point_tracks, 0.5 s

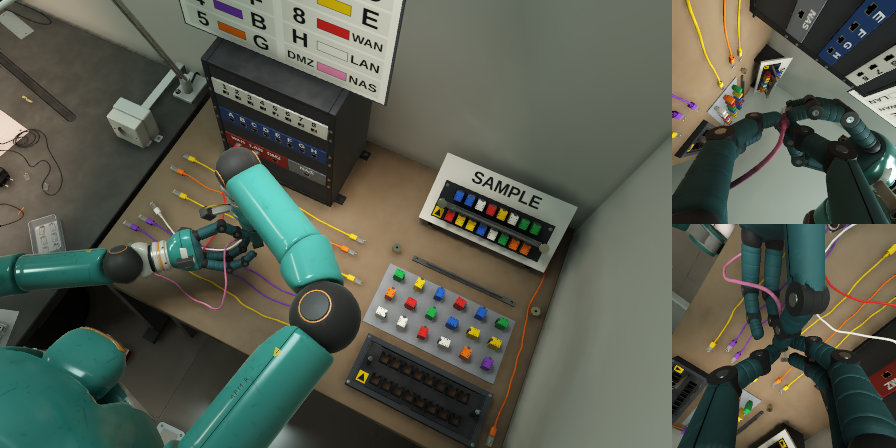R -163 15 1093, -3 44 90, -33 -86 40, 7, tips 0 -12 146, 12 12 147, -12 12 147. L -180 29 1094, 97 -21 15, -8 -81 -57, 12, tips 0 8 145, 12 -11 144, -12 -33 147. Base. Camera 1171, 3 -43 -90
0: (245.7, 202.2, 0.986)
1: (254.3, 236.6, 1.088)
2: (250.7, 224.9, 1.099)
3: (0.000, -0.012, 0.146)
4: (0.012, 0.012, 0.147)
5: (-0.012, 0.012, 0.147)
10: (182.5, 250.8, 1.076)
11: (242.3, 231.1, 1.085)
12: (245.2, 244.2, 1.104)
13: (0.000, 0.008, 0.145)
14: (0.012, -0.011, 0.144)
15: (-0.012, -0.033, 0.147)
base: (0.000, 0.000, 0.000)

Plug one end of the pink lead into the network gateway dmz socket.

0: (245.7, 202.0, 0.985)
1: (255.1, 238.9, 1.085)
2: (250.0, 222.3, 1.101)
3: (0.000, -0.019, 0.146)
4: (0.012, 0.019, 0.147)
5: (-0.012, 0.018, 0.147)
10: (182.4, 251.1, 1.076)
11: (242.7, 233.9, 1.089)
12: (244.5, 242.0, 1.101)
13: (0.000, -0.009, 0.137)
14: (0.012, 0.010, 0.133)
